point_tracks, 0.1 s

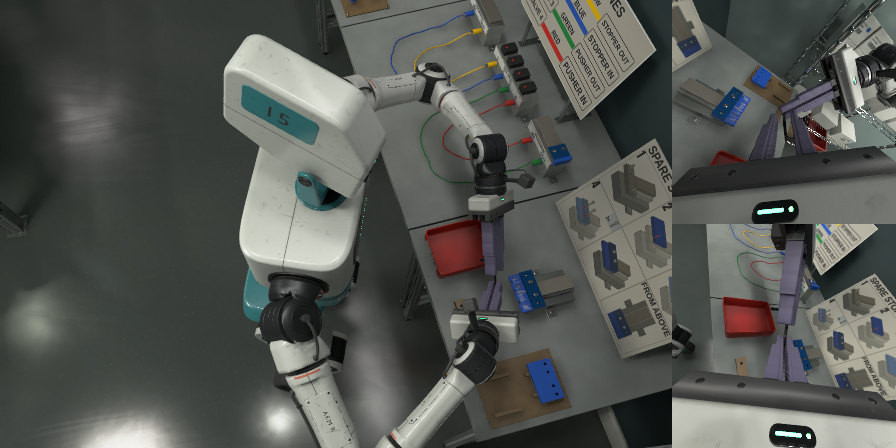R 349 141 1305, 36 -44 82, 91 -1 -41, 4. L 347 94 1301, 10 97 21, -63 22 -75, 24. Base. Camera 1432, -3 -40 -92
0: (485.5, 318.6, 1.207)
1: (488.5, 287.1, 1.310)
2: (499.8, 287.5, 1.300)
10: (491.2, 212.5, 1.275)
11: (489.0, 268.9, 1.284)
12: (497.7, 263.3, 1.317)
base: (0.000, 0.000, 0.000)

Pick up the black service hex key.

0: (485.4, 318.5, 1.207)
1: (489.4, 287.0, 1.309)
2: (498.7, 287.3, 1.301)
10: (491.3, 217.0, 1.277)
11: (489.4, 273.3, 1.286)
12: (498.0, 267.5, 1.319)
